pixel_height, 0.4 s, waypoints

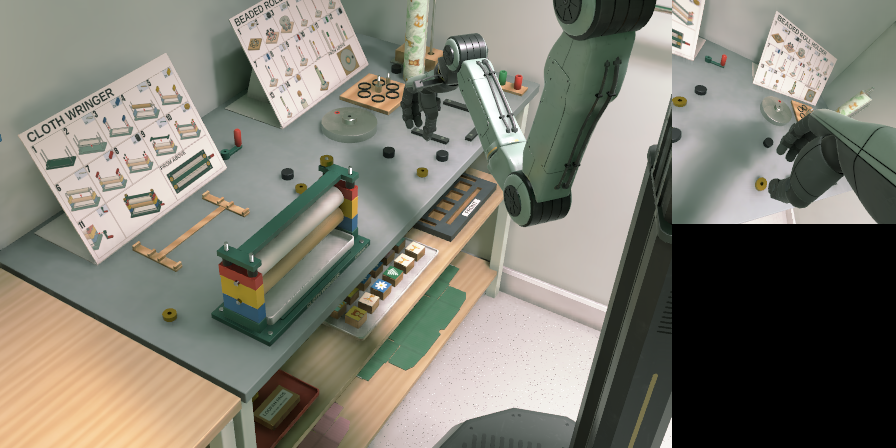R 188 975 1599, 0 100 -2, -40 2 92, 40, tips 19 27 148, 31 86 150, 8 86 150, -13 48 79. Base. Camera 1119, 0 62 79, 100 0 0

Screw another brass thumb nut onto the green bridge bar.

R424148077501500500501t500500500i500500500r500500499 B500500500
